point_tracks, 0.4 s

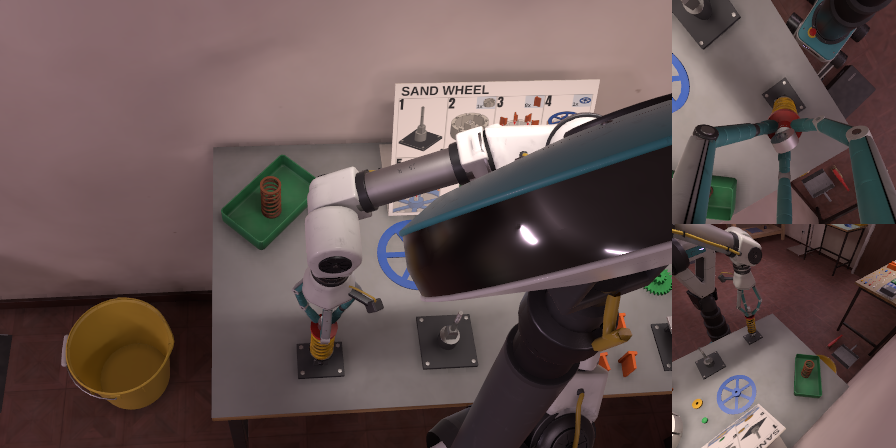R -20 171 1313, -6 50 86, -87 39 -28, 18, tips 0 -14 199, 14 8 200, -13 8 199. Base. Camera 1415, 6 -50 -87
0: (326.9, 292.6, 1.209)
1: (333.1, 316.9, 1.318)
2: (314.1, 326.2, 1.308)
3: (0.000, -0.014, 0.199)
4: (0.014, 0.008, 0.200)
5: (-0.013, 0.008, 0.199)
base: (0.000, 0.000, 0.000)

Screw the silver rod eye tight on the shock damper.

0: (327.1, 292.7, 1.208)
1: (336.9, 315.3, 1.319)
2: (310.6, 328.2, 1.304)
3: (0.000, -0.024, 0.200)
4: (0.020, 0.012, 0.200)
5: (-0.020, 0.012, 0.199)
